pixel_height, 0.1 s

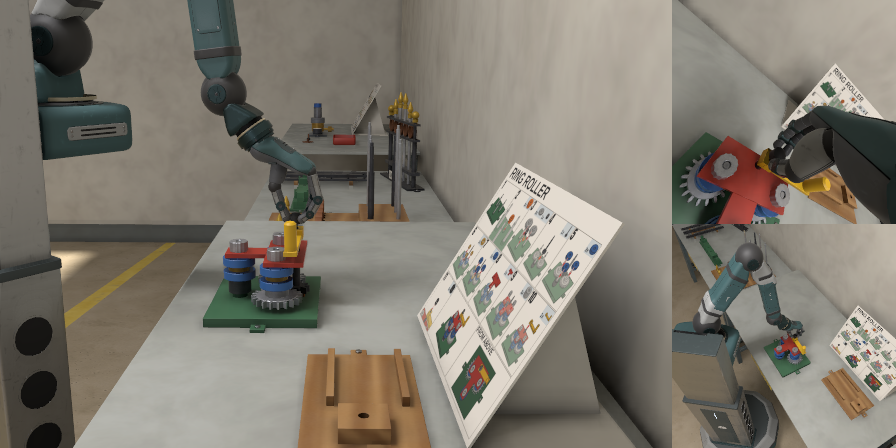R -70 273 1216, 1 100 -1, 99 -1 -15, 14, tips 15 33 124, 24 62 125, 6 62 124. Base. Camera 437, 0 23 97, 100 -1 0

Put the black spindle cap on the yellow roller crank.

R294216158500500500486t502513496i499493498m500494497
